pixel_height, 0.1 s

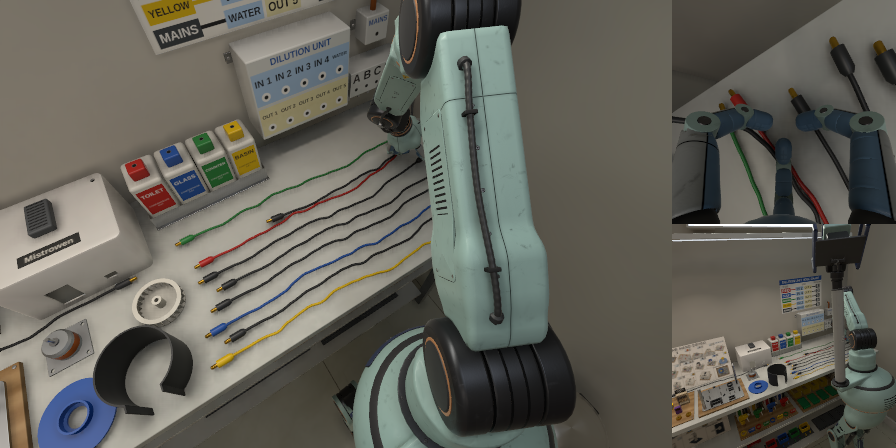R 222 661 663, 45 83 33, -32 49 -81, 27, tips 0 -21 133, 18 11 133, -19 10 133. Base. Head -32 58. Camera 695, 0 85 53, 100 0 0

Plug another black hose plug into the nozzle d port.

R413152033511515503501t500499500i500500500m500500500 B500500500
